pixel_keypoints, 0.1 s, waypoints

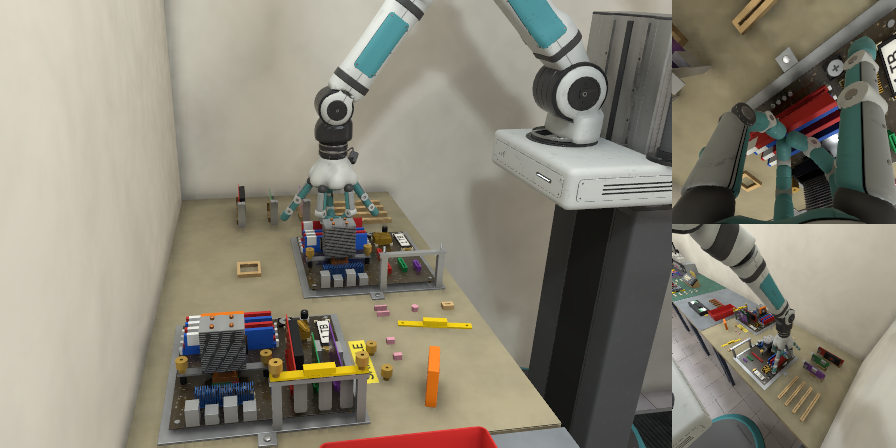R -8 -6 1271, -2 91 41, 16 41 -90, 5, tips 0 -10 132, 100 -33 140, 7 9 133, -7 9 133, -100 -33 140. Base. Camera 1332, 1 -93 -38

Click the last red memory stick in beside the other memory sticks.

R496416500495492498496497503t500504497i500500500m497496496r503496496l500500500 B500500500
